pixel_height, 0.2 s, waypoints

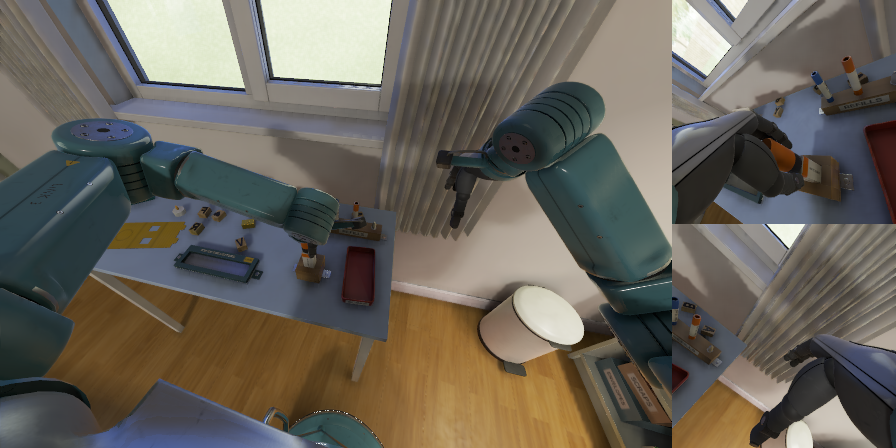R 238 301 345, 0 100 0, 29 0 96, 96, tips 15 -12 123, 21 106 124, 4 106 125. L -70 428 334, -1 100 0, 45 0 -89, 38, tips 15 -20 124, 24 -73 125, 6 -72 126. Base. Camera 548, 0 73 69, 100 0 0

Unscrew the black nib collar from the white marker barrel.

R452201246 L306244120499593500501t500500500i500499500m500500500 B500500500
